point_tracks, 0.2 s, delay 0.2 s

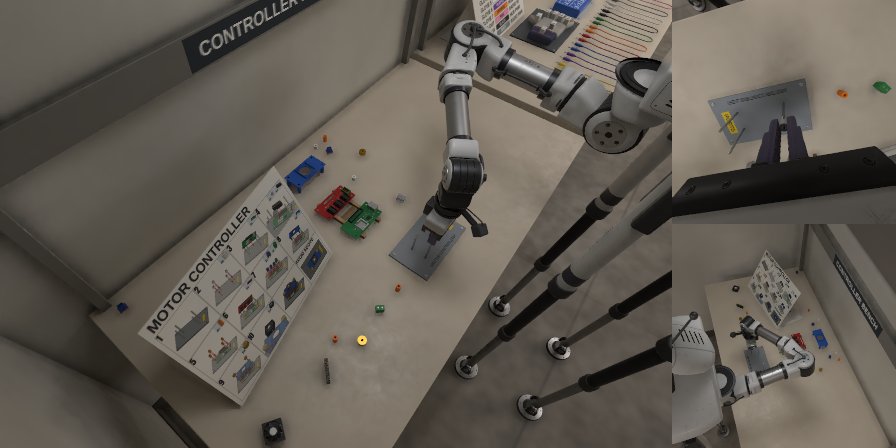R 239 32 937, -3 56 83, -62 64 -45, 11. Base. Camera 900, 2 -56 -83
0: (447.0, 206.6, 0.838)
1: (436.9, 232.0, 0.944)
2: (430.4, 240.3, 0.930)
base: (0.000, 0.000, 0.000)

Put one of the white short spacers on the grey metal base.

0: (446.2, 208.2, 0.847)
1: (435.0, 234.9, 0.950)
2: (430.9, 240.3, 0.941)
